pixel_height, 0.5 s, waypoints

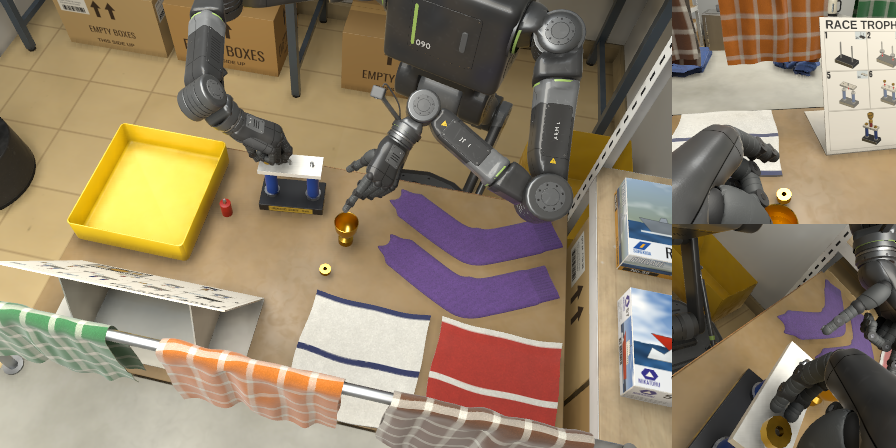R -138 1019 824, 1 100 0, 100 -1 1, 30, tips 15 24 124, 24 70 126, 7 70 125, -10 40 66, -22 39 60. L 38 1016 740, -66 75 -6, 8 15 99, 72, tips 15 12 123, 15 -106 124, 6 -43 75, -10 -40 66, -21 -39 60. Base. Camera 1173, 1 84 54, 100 -1 0

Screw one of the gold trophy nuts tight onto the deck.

R267156154500500500501t500500500m500500500r500500500l501501499 L352167141519504517499t500500500i500500500m500500501r500500500l500500500 B500500500
